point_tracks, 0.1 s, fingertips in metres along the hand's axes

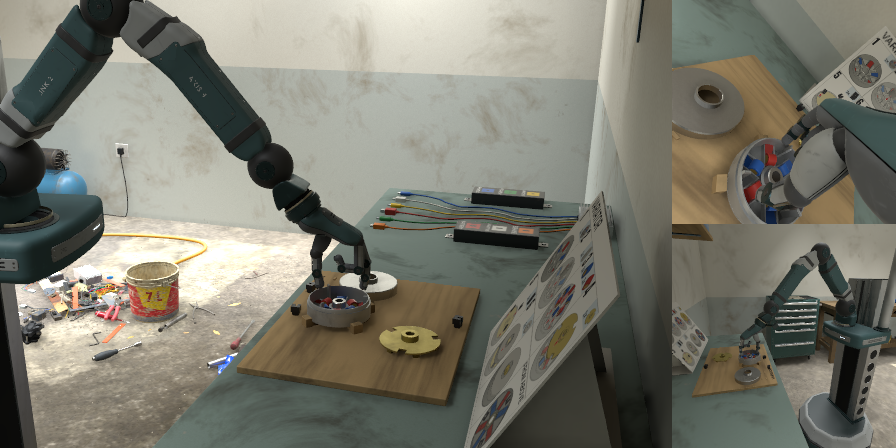R 10 99 1287, 2 96 29, 99 2 -14, 40, tips 13 9 125, 14 85 126, 7 44 74. Base. Camera 1382, 0 -95 -31
0: (339.5, 213.9, 1.251)
1: (323.7, 279.7, 1.291)
2: (357.9, 280.8, 1.282)
3 thumb: (0.013, 0.009, 0.125)
4 index: (0.014, 0.085, 0.126)
5 middle: (0.007, 0.044, 0.074)
base: (0.000, 0.000, 0.000)

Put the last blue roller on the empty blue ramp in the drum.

0: (339.7, 210.9, 1.245)
1: (321.9, 279.3, 1.274)
2: (359.8, 279.3, 1.270)
3 thumb: (0.015, 0.005, 0.124)
4 index: (0.015, 0.088, 0.126)
5 middle: (0.007, 0.044, 0.073)
